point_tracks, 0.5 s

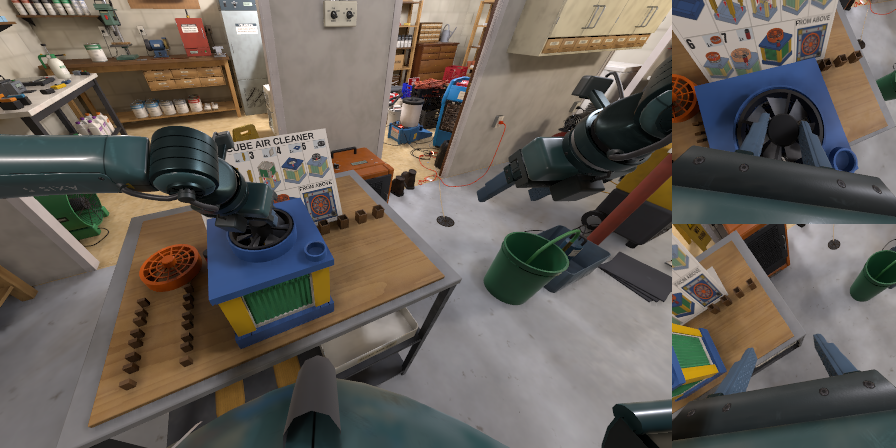R 289 -50 391, -3 27 96, 100 -3 4, 80. L -146 -9 458, 8 27 96, 99 7 -10, 41. Base. Head -4 41. Camera 550, 0 -75 -66
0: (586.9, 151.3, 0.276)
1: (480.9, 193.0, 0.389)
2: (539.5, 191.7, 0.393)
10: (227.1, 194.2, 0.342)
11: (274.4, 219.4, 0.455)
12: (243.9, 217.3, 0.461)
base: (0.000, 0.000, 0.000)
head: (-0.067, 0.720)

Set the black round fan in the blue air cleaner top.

0: (587.1, 151.3, 0.276)
1: (481.0, 193.1, 0.389)
2: (539.6, 191.7, 0.393)
10: (228.8, 196.6, 0.345)
11: (278.9, 221.6, 0.456)
12: (241.2, 218.9, 0.464)
